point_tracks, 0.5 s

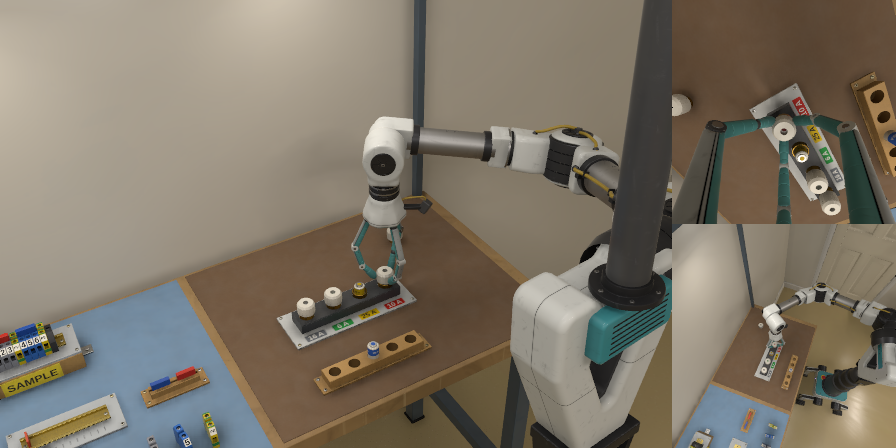R 103 104 1599, 5 81 59, -51 52 -68, 30, tips 0 -21 199, 19 10 199, -19 11 199. Base. Camera 1090, -5 -81 -59
0: (383.6, 226.7, 1.529)
1: (389.7, 265.9, 1.616)
2: (378.4, 279.5, 1.582)
3: (0.000, -0.021, 0.199)
4: (0.019, 0.010, 0.199)
5: (-0.019, 0.011, 0.199)
base: (0.000, 0.000, 0.000)

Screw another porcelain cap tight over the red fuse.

0: (383.4, 226.4, 1.529)
1: (392.1, 271.1, 1.602)
2: (375.7, 273.6, 1.597)
3: (0.000, -0.009, 0.195)
4: (0.002, 0.002, 0.193)
5: (-0.004, 0.000, 0.193)
